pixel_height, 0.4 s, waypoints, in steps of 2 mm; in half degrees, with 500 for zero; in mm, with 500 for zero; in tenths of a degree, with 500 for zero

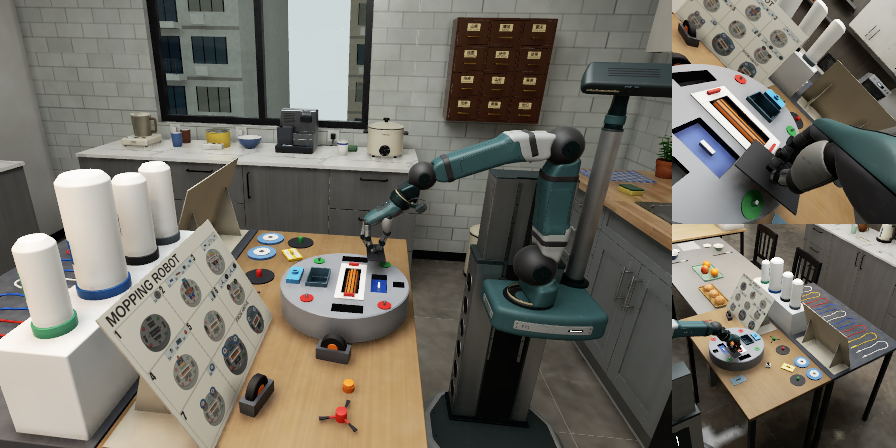R 124 497 1078, 0 100 0, -100 0 6, 1, tips 15 39 125, 25 55 126, 7 56 125. Base. Camera 1495, 1 37 93, 100 -2 0

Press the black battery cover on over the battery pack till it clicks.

R375246499500500500499t502516494i498492497m499493497 B595499493
